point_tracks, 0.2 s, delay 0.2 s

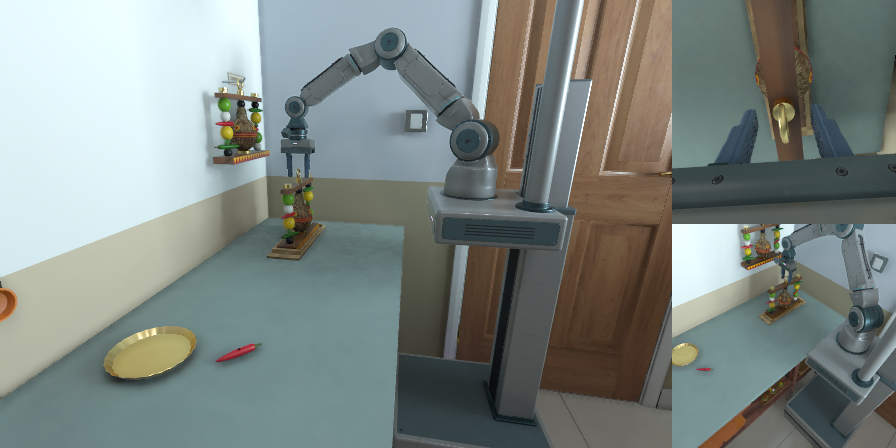R -133 -178 1249, -1 96 28, -97 -8 23, 50. Base. Camera 434, 1 -96 -28
0: (296.7, 138.2, 1.215)
1: (306.9, 173.3, 1.241)
2: (288.2, 172.5, 1.257)
base: (0.000, 0.000, 0.000)

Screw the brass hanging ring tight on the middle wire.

0: (296.5, 135.7, 1.212)
1: (306.7, 171.0, 1.238)
2: (288.0, 170.2, 1.254)
